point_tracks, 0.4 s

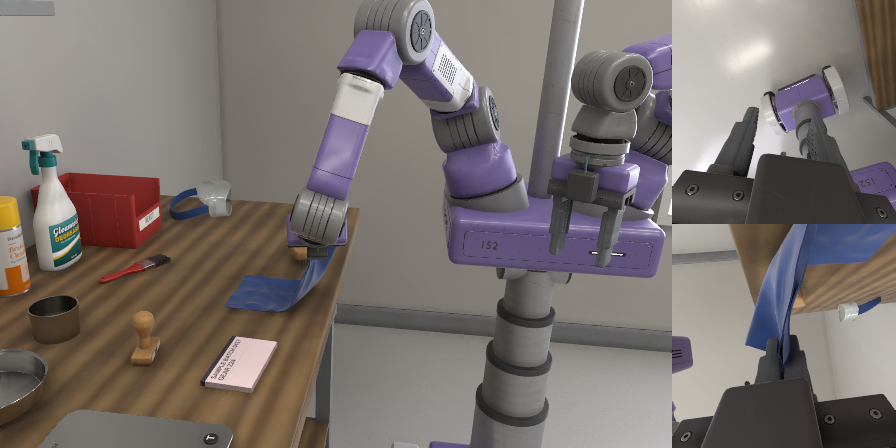R -38 27 1043, -6 17 98, -100 2 -7, 7. L 329 35 788, -3 94 34, -74 -25 63, 51. Camera 1404, 3 -94 -34
0: (315.9, 227.0, 0.925)
1: (321.3, 238.1, 1.044)
2: (306.3, 238.4, 1.042)
10: (594.7, 162.0, 0.747)
11: (553.4, 241.9, 0.810)
12: (606.2, 256.4, 0.765)

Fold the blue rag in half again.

0: (268.7, 233.4, 0.931)
1: (280.8, 244.0, 1.049)
2: (269.9, 246.7, 1.048)
10: (594.4, 162.0, 0.747)
11: (553.2, 241.9, 0.810)
12: (606.0, 256.4, 0.765)
